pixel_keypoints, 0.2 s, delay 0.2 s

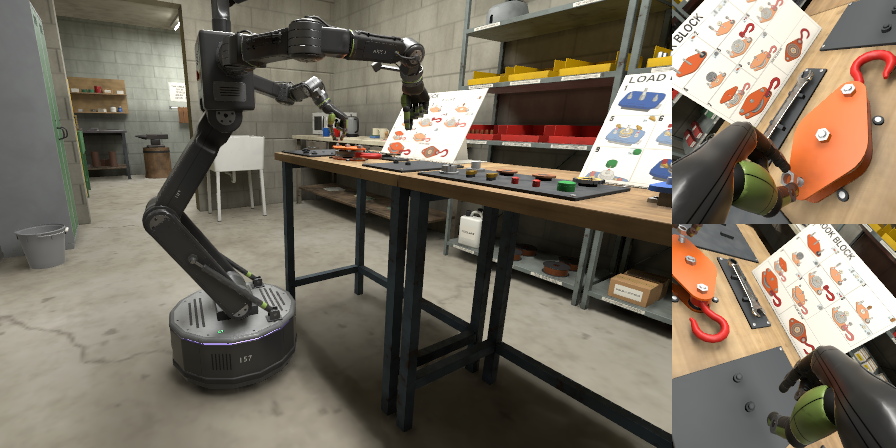R 231 -311 1163, -1 97 26, 41 -24 88, 14, tips 15 26 124, 15 68 125, 6 44 74, -10 40 66, -21 39 60. L 8 -360 1524, -2 96 26, -100 -1 -4, 5, tips 15 -33 125, 15 -61 126, 6 -45 63, -10 -43 56, -22 -42 51. Base. Camera 996, 1 -96 -26

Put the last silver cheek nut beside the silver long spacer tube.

R574292500570352496572352504t500500500i500500500m500500500r500500499l500499499 L502327501500372501503373501t502484495i502514495m500500500r500500500l500500500 B500500500
